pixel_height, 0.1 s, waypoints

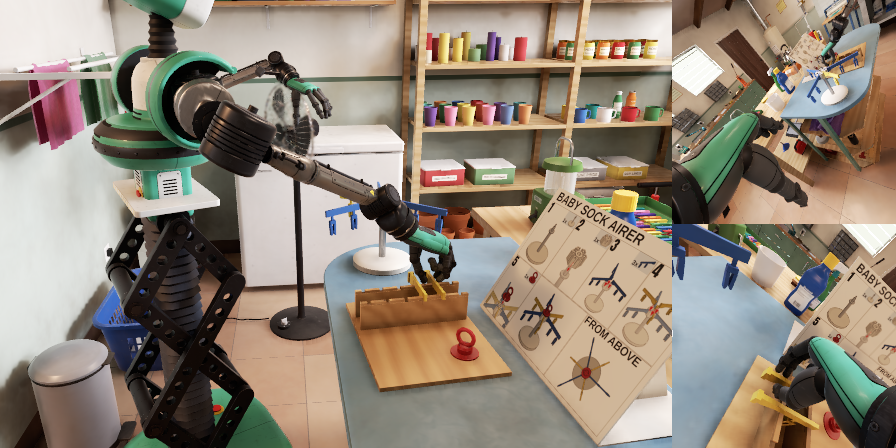R 198 507 1033, 8 99 7, 98 -10 17, 16, tips 15 32 124, 24 62 125, 7 62 126, -10 40 66, -21 39 60. L -87 280 1710, 19 97 -17, -75 26 61, 96, tips 15 12 123, 21 -106 124, 4 -106 125, -13 -107 122, -28 -104 102. Base. Camera 585, 0 35 94, 100 1 0

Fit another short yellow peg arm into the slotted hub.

R430276078500500500484t500508500i500490500m500489500r500500499l501500499 L308117306500500500500 B500500500
